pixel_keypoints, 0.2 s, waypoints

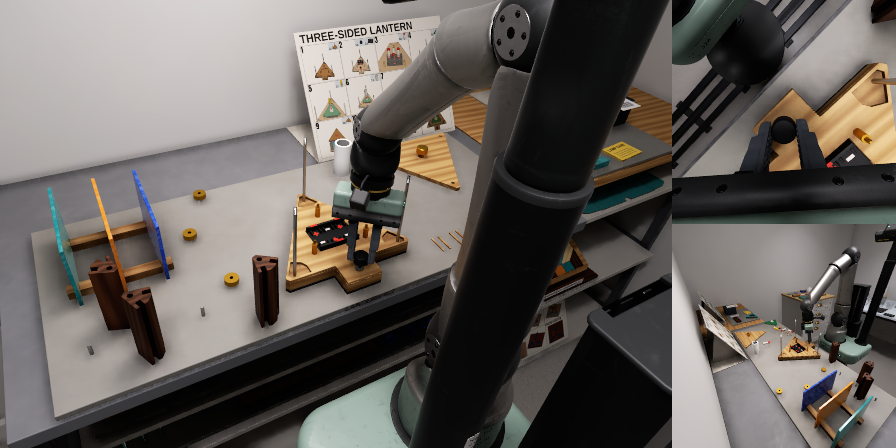R 44 51 866, -9 87 49, -98 -17 12, 24. Base. Camera 660, 6 -77 -63

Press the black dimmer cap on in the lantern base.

R533451503535547504514541502 B500500500
